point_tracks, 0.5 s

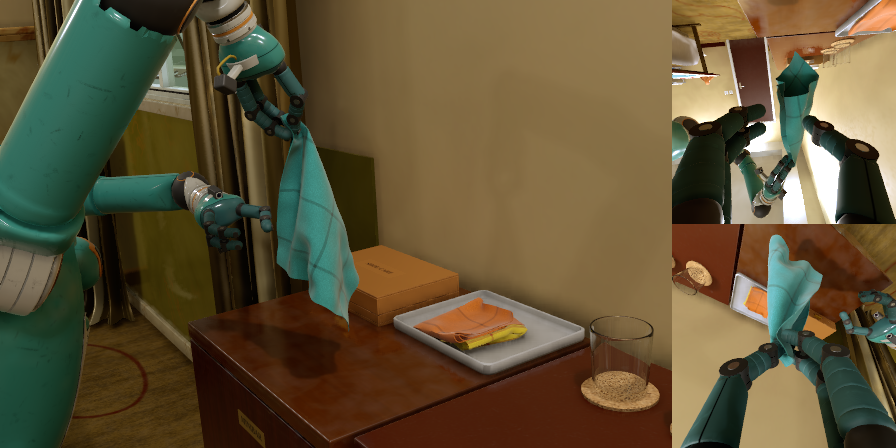R -64 -138 1059, 42 72 55, -85 11 51, 0, tips 0 -4 146, 12 5 147, -12 3 147. L -140 13 1248, 55 32 -77, 83 -33 46, 40, tips 0 29 146, 12 -28 147, -12 -28 147. Base. Camera 520, -7 -96 -26
0: (246.8, 49.9, 0.993)
1: (294.6, 122.2, 1.054)
2: (282.6, 124.7, 1.064)
3: (0.000, -0.004, 0.146)
4: (0.012, 0.005, 0.147)
5: (-0.012, 0.003, 0.147)
10: (216.8, 208.8, 1.341)
11: (264.9, 224.9, 1.262)
12: (232.4, 237.1, 1.234)
13: (0.000, 0.029, 0.146)
14: (0.012, -0.028, 0.147)
15: (-0.012, -0.028, 0.147)
base: (0.000, 0.000, 0.000)

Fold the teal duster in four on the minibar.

0: (247.0, 50.0, 0.993)
1: (294.8, 122.3, 1.054)
2: (282.8, 124.8, 1.064)
3: (0.000, 0.013, 0.137)
4: (0.012, -0.008, 0.141)
5: (-0.012, -0.010, 0.140)
10: (217.1, 218.0, 1.320)
11: (265.2, 233.5, 1.241)
12: (238.3, 243.4, 1.216)
13: (0.000, 0.022, 0.145)
14: (0.012, -0.022, 0.146)
15: (-0.012, -0.021, 0.146)
